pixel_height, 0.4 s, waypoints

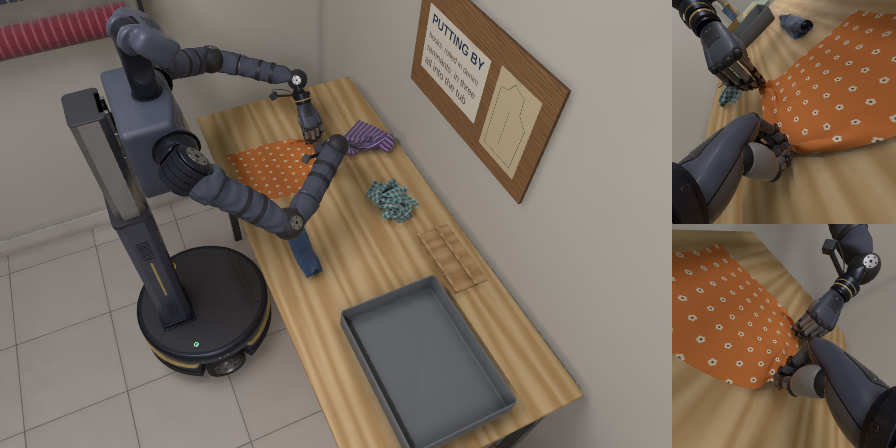R -29 1364 1305, 7 100 5, -43 -1 90, 0, tips 15 44 125, 22 50 125, 5 50 126, -12 47 122, -28 49 109. L -95 1400 1480, 0 100 1, -42 -1 91, 0, tips 16 -46 120, 21 -60 124, 4 -61 124, -12 -60 122, -28 -62 109. Base. Camera 1414, 1 79 61, 100 -1 0

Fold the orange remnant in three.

R323165050t504537481i497479489m500487493r500500500l500500500 L306139012500500500500t503479489i499514495m501507498r500503500l500503500 B500500500
